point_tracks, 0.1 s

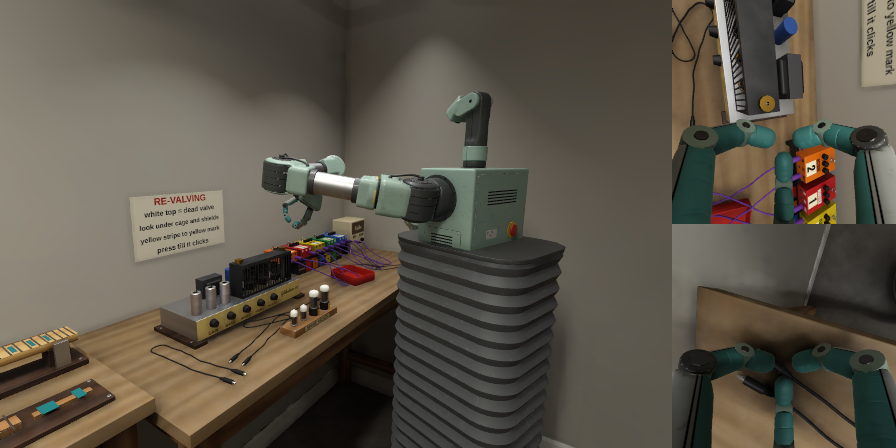R 420 184 1731, 26 89 38, -72 44 -53, 20, tips 0 -18 132, 15 9 132, -15 9 132. L -153 3 1243, -58 79 17, -81 -58 -6, 19, tips 0 18 132, 16 -9 132, -15 -9 132. Base. Camera 482, 1 -98 -17
0: (417.5, 239.5, 1.685)
1: (424.1, 259.0, 1.741)
2: (419.3, 263.1, 1.720)
3: (0.000, -0.018, 0.132)
4: (0.015, 0.009, 0.132)
5: (-0.015, 0.009, 0.132)
10: (310.7, 196.1, 1.223)
11: (286.4, 220.6, 1.242)
12: (295.6, 227.2, 1.244)
13: (0.000, 0.018, 0.132)
14: (0.016, -0.009, 0.132)
15: (-0.015, -0.009, 0.132)
base: (0.000, 0.000, 0.000)

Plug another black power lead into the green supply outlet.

0: (417.1, 240.4, 1.687)
1: (423.0, 260.6, 1.740)
2: (419.7, 263.4, 1.726)
3: (0.000, -0.012, 0.130)
4: (0.008, 0.005, 0.128)
5: (-0.008, 0.005, 0.128)
10: (310.7, 196.1, 1.224)
11: (286.3, 220.6, 1.243)
12: (295.7, 227.3, 1.245)
14: (0.016, -0.009, 0.133)
